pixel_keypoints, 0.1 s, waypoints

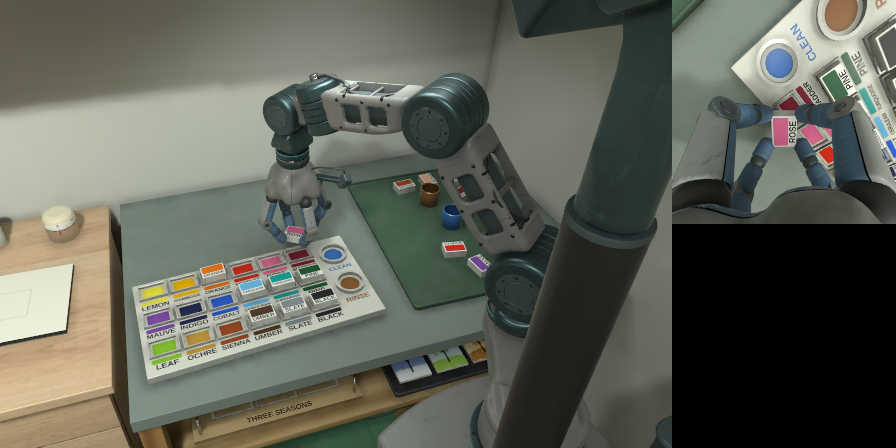R -77 12 1126, 0 79 62, -87 30 -38, 43, tips 0 -31 157, 31 0 157, 0 31 157, -31 0 157. Base. Camera 774, 0 -79 -62

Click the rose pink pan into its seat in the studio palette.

R432448476443514482430535473t500511496i483500493m500484494r516500493 B500500500
